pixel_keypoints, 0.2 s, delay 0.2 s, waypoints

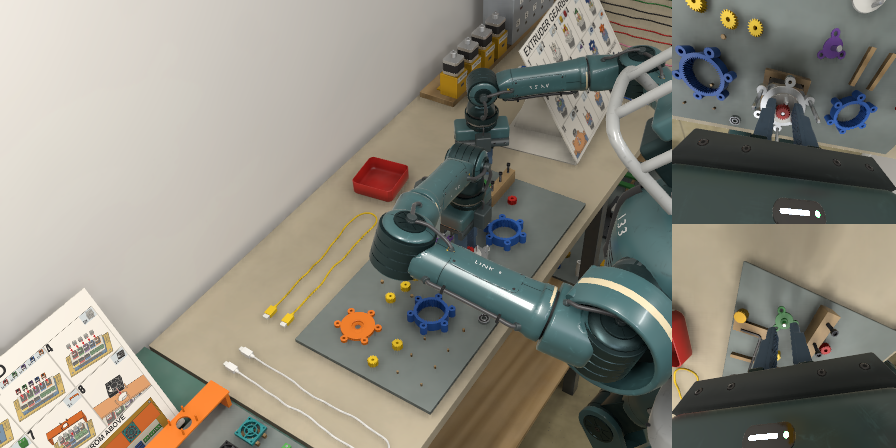R 315 -122 1768, 10 73 67, 99 -6 -9, 18. L 249 44 1554, 10 73 67, 59 -59 55, 23. Base. Camera 1193, -10 -73 -68

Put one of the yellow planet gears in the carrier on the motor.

R643347500634415500651413500 L627456495634515496621538494 B499500500
